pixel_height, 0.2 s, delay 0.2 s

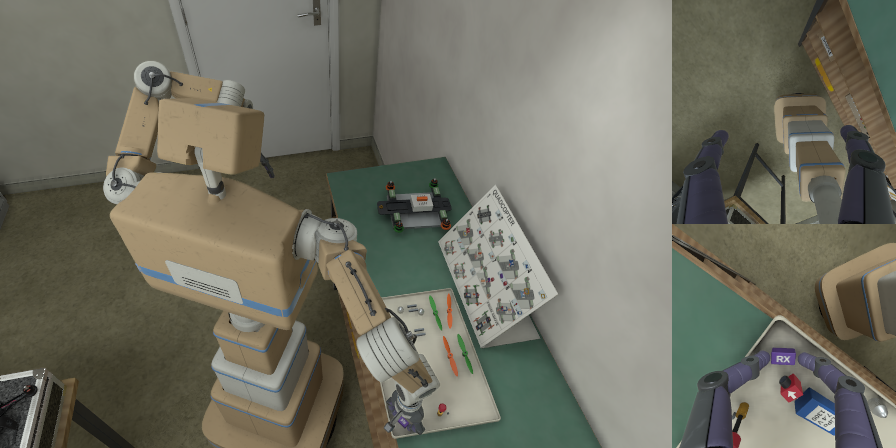R 164 1269 407, 0 100 0, -70 0 71, 31, tips 0 -24 146, 0 24 146. L -296 1014 1133, 0 100 0, 94 0 -33, 126, tips 0 75 146, 0 -74 147. Base. Camera 1293, -1 75 66, 100 1 0

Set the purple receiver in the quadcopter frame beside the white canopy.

R402420024500500500479t500504499i500494500 L250168279 B500500500
